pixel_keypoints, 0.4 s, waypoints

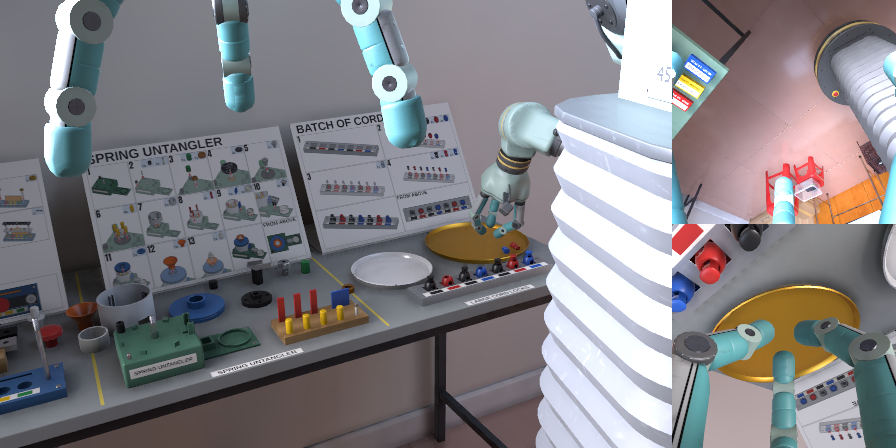R 308 6 1296, -10 76 64, -74 -49 46, 18, tips 0 -17 147, 15 9 146, -15 8 147. L -46 -53 317, 5 94 35, -15 -33 93, 142, tips 0 82 147, 71 -41 147, -71 -41 147. Base. Camera 553, -5 -94 -34

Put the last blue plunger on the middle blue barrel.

R671410550669500519663487535t500500500i500500500m500500500 L376066502 B500500500
